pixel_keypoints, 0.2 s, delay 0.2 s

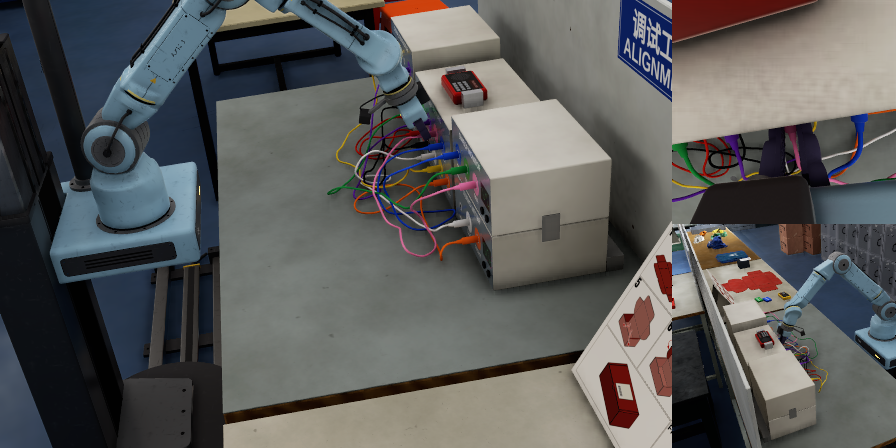R 179 -191 1783, 49 72 49, 13 50 -86, 11. Base. Camera 889, -11 -85 -51

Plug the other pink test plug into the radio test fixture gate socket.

R558291500583354503587366497 B500500500
